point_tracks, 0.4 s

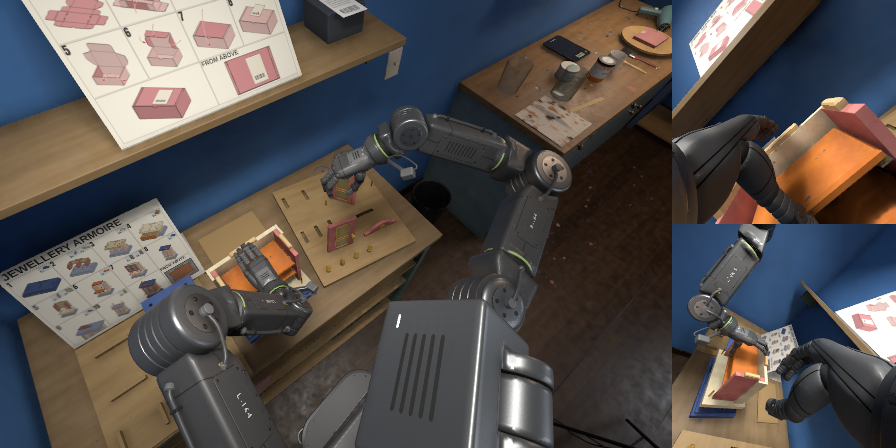R 10 -73 748, -24 55 80, -95 5 -32, 33, tips 12 17 104, 20 62 105, 5 62 105, -8 34 55, -18 33 50. L -199 108 858, -39 3 92, 48 86 17, 81, tips 13 23 96, 18 -101 97, 3 -102 98, -11 -102 95, -24 -98 78. Base. Camera 1069, 4 -53 -85
0: (354.5, 152.0, 0.651)
1: (350.2, 190.2, 0.756)
2: (328.3, 190.7, 0.739)
3: (0.012, 0.017, 0.104)
4: (0.020, 0.062, 0.105)
5: (0.005, 0.062, 0.105)
6: (-0.008, 0.034, 0.055)
7: (-0.018, 0.033, 0.050)
10: (267.5, 269.2, 0.747)
11: (268.2, 281.0, 0.866)
12: (248.0, 248.3, 0.849)
13: (0.013, 0.023, 0.096)
14: (0.018, -0.101, 0.097)
15: (0.003, -0.102, 0.098)
16: (-0.011, -0.102, 0.095)
17: (-0.024, -0.098, 0.078)
base: (0.000, 0.000, 0.000)

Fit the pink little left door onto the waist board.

0: (354.3, 152.1, 0.651)
1: (350.0, 190.2, 0.756)
2: (328.1, 190.8, 0.739)
3: (0.012, 0.016, 0.104)
5: (0.005, 0.062, 0.106)
10: (265.7, 267.5, 0.749)
11: (266.6, 279.4, 0.868)
12: (246.5, 246.8, 0.851)
13: (0.013, 0.023, 0.097)
17: (-0.024, -0.098, 0.077)
